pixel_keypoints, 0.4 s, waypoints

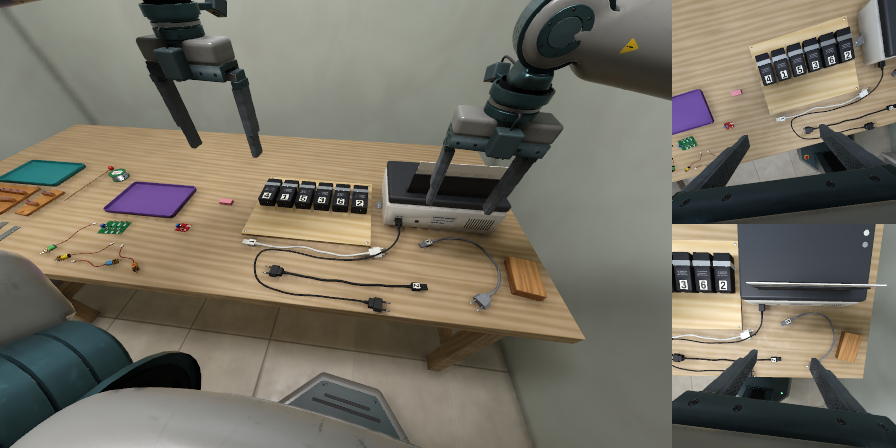R 241 -43 437, 0 66 75, 97 18 -17, 96. L -221 -158 445, 0 67 74, 97 19 -17, 128. Camera 516, 0 -67 -74

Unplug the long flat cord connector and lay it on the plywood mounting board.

R581453816554484781579488816 L361275500422388501357374500
